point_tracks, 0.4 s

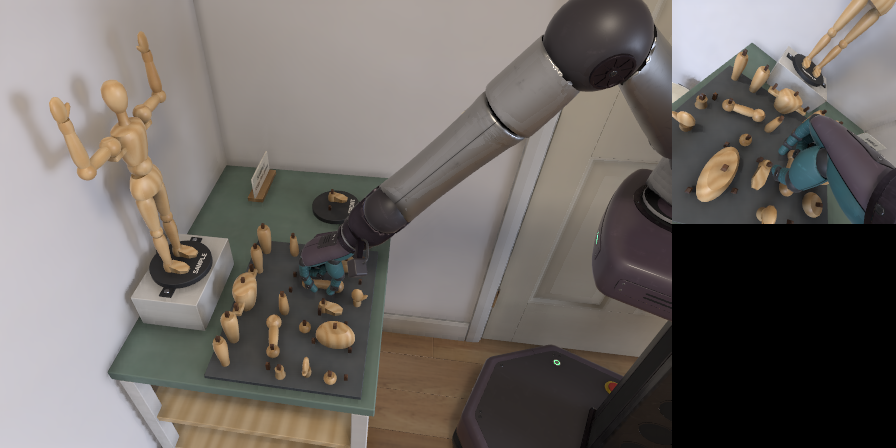R -27 122 867, 2 74 67, -97 -15 20, 8, tips 15 31 125, 16 63 126, 6 44 74, -10 40 66, -21 39 59. Camera 745, -1 -74 -67
0: (318.1, 242.0, 0.786)
1: (327.8, 288.2, 0.864)
2: (313.9, 285.6, 0.869)
3: (0.015, 0.031, 0.125)
4: (0.016, 0.063, 0.126)
5: (0.006, 0.044, 0.074)
6: (-0.010, 0.040, 0.066)
7: (-0.021, 0.039, 0.059)

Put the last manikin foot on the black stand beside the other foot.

0: (318.6, 252.1, 0.802)
1: (328.1, 296.5, 0.880)
2: (314.4, 293.9, 0.886)
4: (0.015, 0.063, 0.126)
